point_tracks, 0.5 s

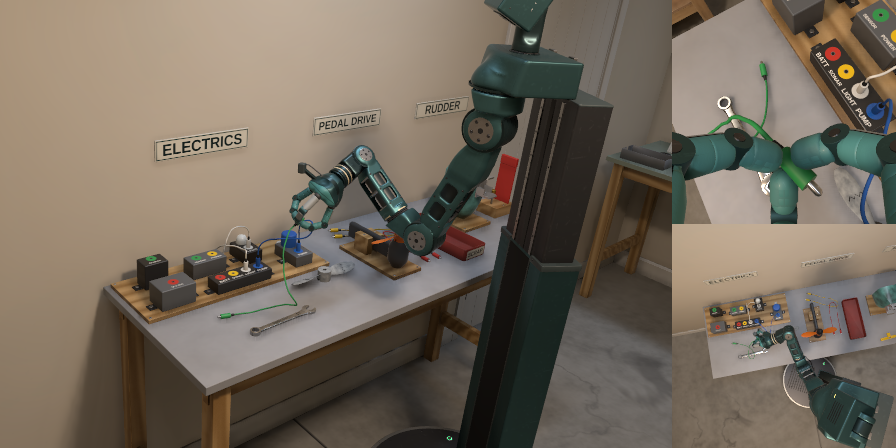R -102 -1 1783, -67 74 10, 17 1 99, 9, tips 0 -10 136, 12 7 137, -12 7 136. Base. Camera 1773, 9 -91 -41
0: (326.7, 188.4, 1.771)
1: (294.6, 222.5, 1.769)
2: (297.1, 222.7, 1.798)
3: (0.000, -0.010, 0.136)
4: (0.012, 0.007, 0.137)
5: (-0.012, 0.007, 0.136)
base: (0.000, 0.000, 0.000)

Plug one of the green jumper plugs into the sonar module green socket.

0: (356.8, 215.5, 1.819)
1: (325.5, 248.3, 1.824)
2: (328.6, 249.6, 1.842)
3: (0.000, -0.007, 0.134)
4: (-0.002, 0.005, 0.129)
5: (0.002, 0.004, 0.127)
